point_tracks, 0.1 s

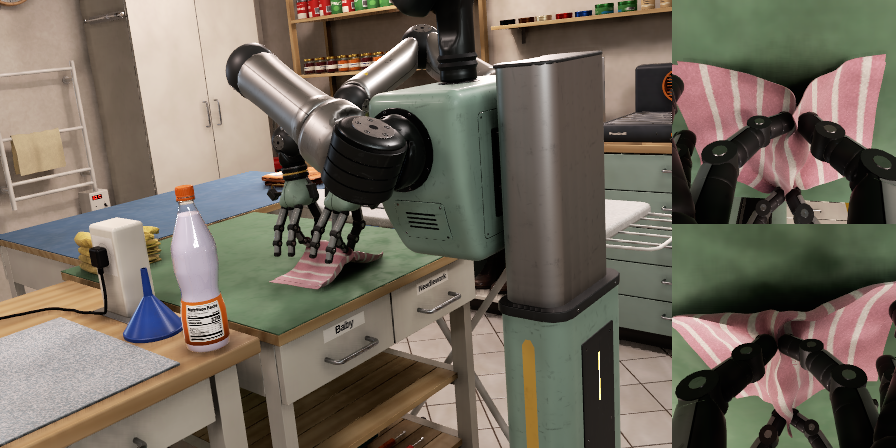R 22 46 1578, 1 95 32, -67 24 -70, 0, tips 0 -14 146, 23 80 144, 0 3 147, -23 80 144. L -62 39 1650, 19 97 15, 68 -24 69, 0, tips 0 19 144, 23 -78 145, 0 1 145, -23 -77 145. Base. Camera 1347, -10 -97 -24
0: (345.2, 191.3, 1.540)
1: (348.2, 243.0, 1.585)
2: (342.2, 245.4, 1.571)
3: (0.000, -0.014, 0.146)
4: (0.023, 0.080, 0.144)
5: (0.000, 0.003, 0.147)
6: (-0.023, 0.080, 0.144)
10: (297.6, 188.9, 1.632)
11: (310.9, 239.1, 1.657)
12: (304.6, 241.4, 1.643)
13: (0.000, 0.019, 0.144)
14: (0.023, -0.078, 0.145)
15: (0.000, 0.001, 0.145)
16: (-0.023, -0.077, 0.145)
base: (0.000, 0.000, 0.000)

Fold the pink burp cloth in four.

0: (343.8, 185.1, 1.534)
1: (347.3, 236.8, 1.581)
2: (341.2, 239.3, 1.567)
3: (0.000, -0.005, 0.143)
5: (0.000, -0.009, 0.142)
10: (297.4, 182.7, 1.629)
11: (310.6, 233.1, 1.655)
12: (304.4, 235.3, 1.641)
13: (0.000, 0.008, 0.140)
15: (0.000, 0.016, 0.137)
16: (-0.023, -0.078, 0.145)
